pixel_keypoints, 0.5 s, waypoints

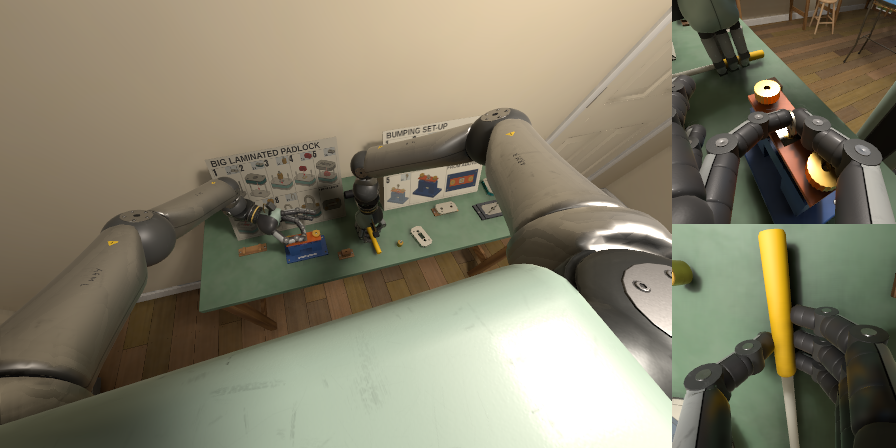R 130 36 828, 19 59 79, -95 31 -1, 12, tips 0 -16 145, 23 14 146, 0 14 147, -23 13 146. L -110 33 735, 91 39 11, -30 82 -48, 0, tips 0 13 144, 23 -77 145, 0 -1 143, -23 -78 145. Base. Head -16 58. Camera 1600, 0 -52 -85

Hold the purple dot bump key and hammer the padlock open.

R527485506536512501531515505t500522490i500489496m500488495r500486494 L429493507463518505465511505t500479489i500499500m500524484r500499500 B500500500 E501500
